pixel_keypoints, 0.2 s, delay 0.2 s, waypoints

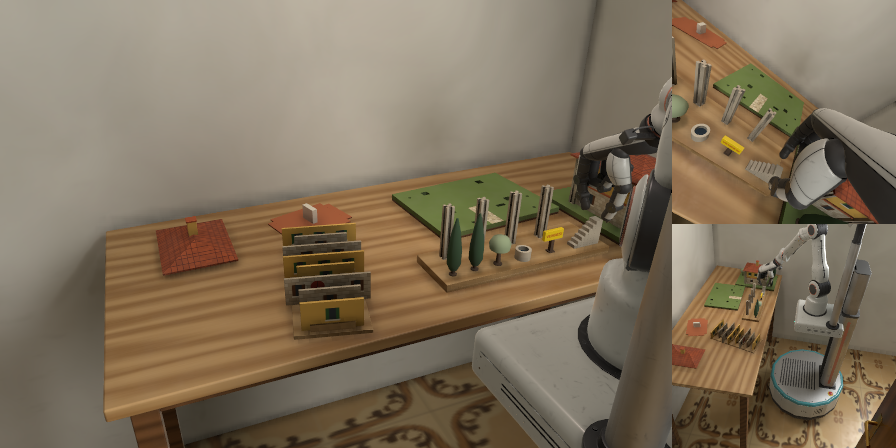R 545 -36 1160, 3 89 46, -34 -43 84, 21, tips 21 36 176, 23 96 178, 8 62 106, -14 57 94, -30 55 85. Base. Camera 621, -3 -89 -46

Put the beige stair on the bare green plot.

R763405510758489512746479507t500500500i500500500m499500500r500500500l500500500 B500500500
